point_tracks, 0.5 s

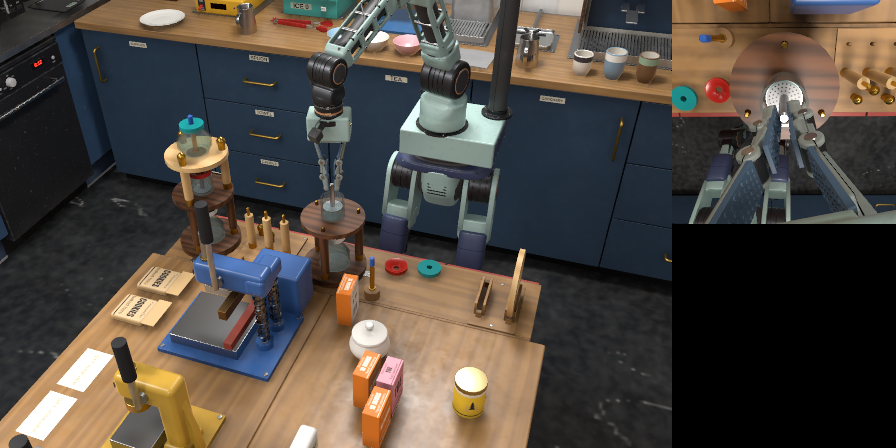R -10 -101 1643, 3 80 60, -99 -4 10, 10. Base. Camera 1172, -3 -80 -60
0: (328.9, 135.4, 1.571)
1: (337.1, 180.2, 1.641)
2: (324.3, 179.9, 1.644)
base: (0.000, 0.000, 0.000)

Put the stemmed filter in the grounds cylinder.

0: (329.4, 140.3, 1.579)
1: (335.5, 184.6, 1.649)
2: (327.0, 184.4, 1.651)
